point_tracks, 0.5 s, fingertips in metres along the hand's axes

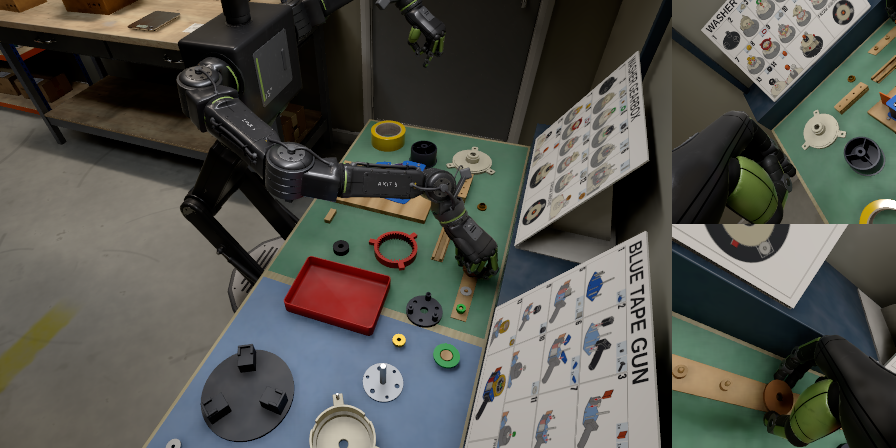R 303 95 976, 6 72 69, 78 40 -48, 33, tips 15 22 124, 23 70 125, 6 70 125, -10 40 62, -21 40 56. L 242 -436 1187, 7 71 70, -83 -35 44, 0, tips 21 -44 80, 17 -48 124, 6 -43 75, -10 -40 66, -22 -39 60. Base. Camera 799, -7 -71 -70
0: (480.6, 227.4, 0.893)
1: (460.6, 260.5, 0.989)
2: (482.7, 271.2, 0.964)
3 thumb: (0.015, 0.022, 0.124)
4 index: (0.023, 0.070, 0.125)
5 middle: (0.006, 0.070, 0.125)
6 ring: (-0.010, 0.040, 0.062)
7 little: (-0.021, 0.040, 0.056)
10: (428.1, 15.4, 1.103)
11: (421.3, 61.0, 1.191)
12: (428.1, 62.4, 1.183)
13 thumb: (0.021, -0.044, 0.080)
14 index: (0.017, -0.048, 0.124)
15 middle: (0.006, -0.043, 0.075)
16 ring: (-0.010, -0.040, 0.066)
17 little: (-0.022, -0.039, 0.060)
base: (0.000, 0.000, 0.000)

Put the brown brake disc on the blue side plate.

0: (482.6, 219.0, 0.877)
1: (465.2, 254.9, 0.969)
2: (481.5, 262.6, 0.951)
3 thumb: (0.016, 0.033, 0.123)
4 index: (0.023, 0.064, 0.124)
5 middle: (0.006, 0.065, 0.123)
6 ring: (-0.010, 0.041, 0.057)
7 little: (-0.021, 0.041, 0.052)
10: (428.0, 15.4, 1.103)
11: (421.2, 61.0, 1.191)
12: (428.0, 62.3, 1.183)
14 index: (0.018, -0.048, 0.124)
16 ring: (-0.010, -0.040, 0.067)
